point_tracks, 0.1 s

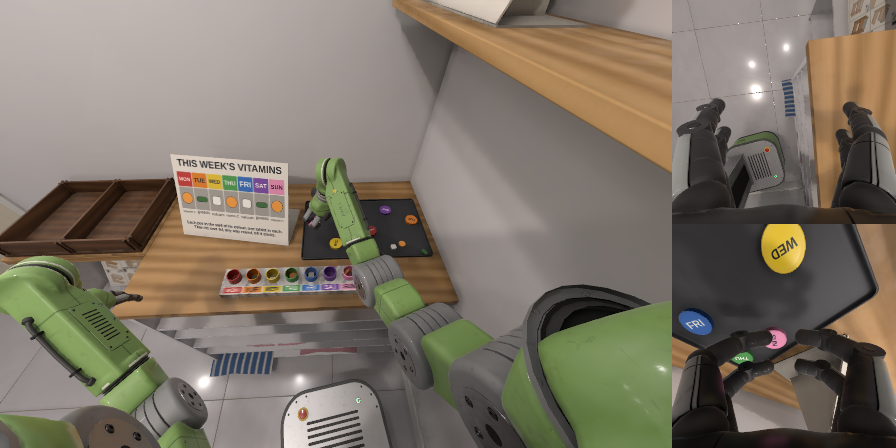R -63 -14 827, -20 50 84, -64 58 -50, 22, tips 18 -19 130, 18 19 131, -18 19 130, -18 -19 130. L -560 252 555, -28 60 75, 10 -76 65, 126, tips 18 74 147, 18 -74 147, -18 -74 147, -18 74 147. Base. Camera 699, 0 -65 -76
0: (323.1, 200.0, 0.726)
1: (321.7, 215.9, 0.838)
2: (314.0, 222.4, 0.817)
3: (0.018, -0.019, 0.130)
4: (0.018, 0.019, 0.131)
5: (-0.018, 0.019, 0.130)
6: (-0.018, -0.019, 0.130)
10: (81.4, 309.4, 0.465)
11: (129.4, 296.2, 0.602)
12: (84.7, 358.5, 0.508)
13: (0.018, 0.074, 0.147)
14: (0.018, -0.074, 0.147)
15: (-0.018, -0.074, 0.147)
16: (-0.018, 0.074, 0.147)
base: (0.000, 0.000, 0.000)

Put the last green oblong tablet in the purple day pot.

0: (335.7, 193.4, 0.747)
1: (333.5, 209.1, 0.859)
2: (325.3, 214.4, 0.841)
4: (0.018, 0.019, 0.130)
10: (81.5, 309.4, 0.465)
11: (129.4, 296.1, 0.602)
12: (84.8, 358.5, 0.508)
